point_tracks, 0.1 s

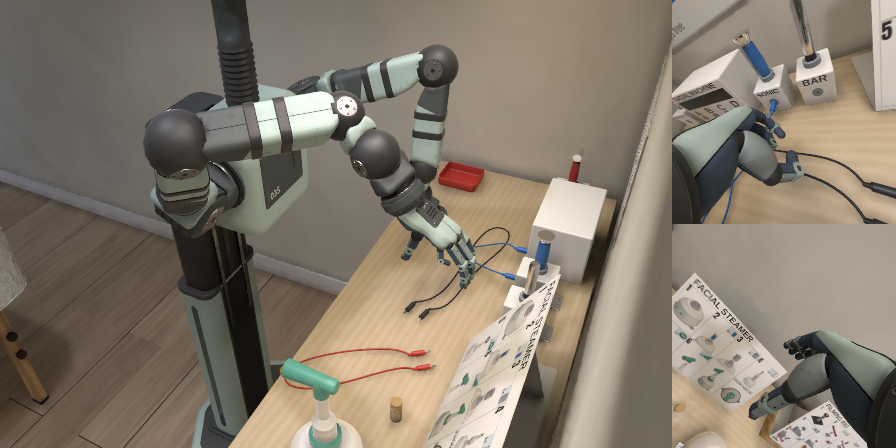R 153 61 928, 4 79 61, 88 26 -39, 81, tips 13 -10 103, 18 89 104, 3 90 105, -11 90 102. L 284 100 1461, 0 95 30, -100 3 -9, 13, tips 14 -22 91, 14 -58 92, 6 -36 62, -8 -34 55. Base. Camera 1073, -4 -79 -61
0: (441.0, 198.9, 0.855)
1: (405.0, 253.8, 0.948)
2: (467.7, 272.9, 0.908)
3: (0.013, -0.010, 0.103)
4: (0.018, 0.089, 0.104)
5: (0.003, 0.090, 0.105)
6: (-0.011, 0.090, 0.102)
10: (457.0, 216.9, 1.425)
11: (447.2, 265.2, 1.460)
12: (460.6, 264.8, 1.463)
13: (0.014, -0.022, 0.091)
14: (0.014, -0.058, 0.092)
15: (0.006, -0.036, 0.062)
16: (-0.008, -0.034, 0.055)
base: (0.000, 0.000, 0.000)

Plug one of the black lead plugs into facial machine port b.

0: (441.1, 198.6, 0.855)
1: (405.1, 253.7, 0.948)
2: (467.8, 272.7, 0.909)
10: (450.2, 220.4, 1.420)
11: (437.2, 267.2, 1.461)
12: (451.0, 268.7, 1.457)
13: (0.014, -0.021, 0.091)
14: (0.014, -0.058, 0.091)
15: (0.006, -0.036, 0.061)
